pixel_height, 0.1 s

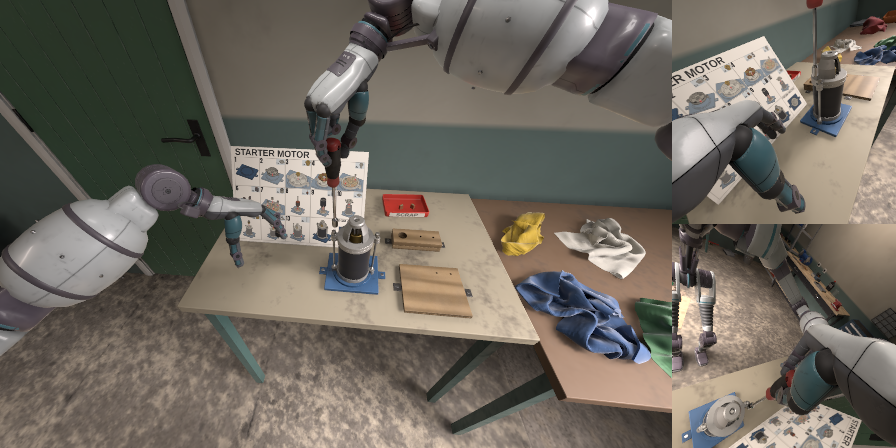R -1 226 436, -3 100 5, -82 0 -57, 10, tips 18 37 152, 23 79 154, 9 56 79. L -197 485 433, 23 95 -20, -65 0 -76, 111, tips 21 8 153, 34 -123 155, 9 -124 154. Base. Camera 611, 0 69 73, 100 0 0

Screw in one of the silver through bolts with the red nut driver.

R335154382497500501490t508542482i508459481m500500500 L260245126500500500501t500499500i500500500m500500500 B500500500
